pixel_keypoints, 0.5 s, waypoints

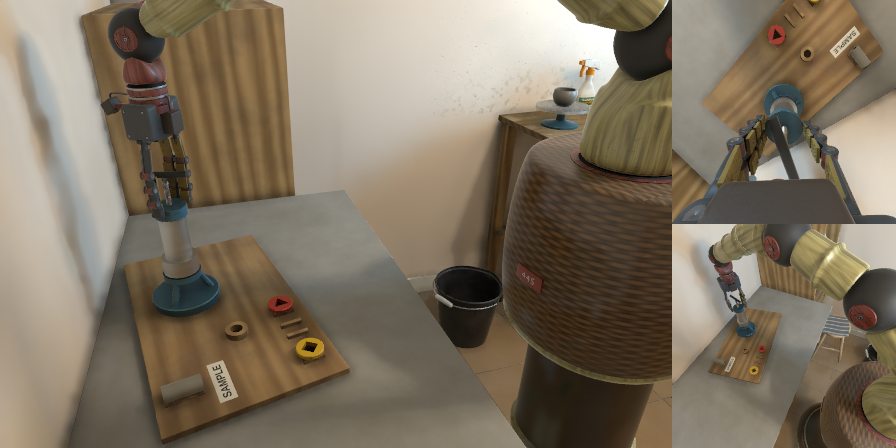R -303 -44 886, 2 89 46, -28 44 -85, 58. Base. Camera 1441, -2 -89 -46

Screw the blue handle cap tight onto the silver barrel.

R321366501352457479313468523
